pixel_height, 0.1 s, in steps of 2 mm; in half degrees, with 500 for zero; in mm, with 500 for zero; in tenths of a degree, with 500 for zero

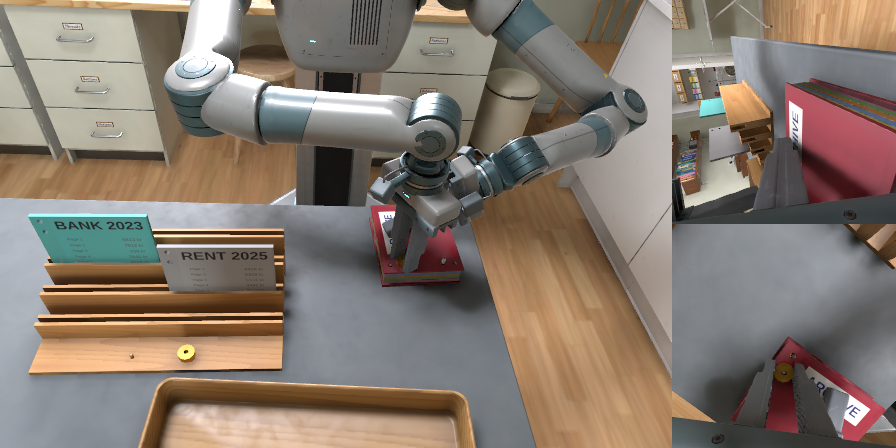R 144 623 548, 0 100 0, -54 0 84, 24. L 128 626 620, -87 38 -30, 36 92 15, 0. Base. Camera 1479, 3 71 71, 100 -5 0

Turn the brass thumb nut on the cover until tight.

R403258427500508500490 L390228425503500497501 B500500500
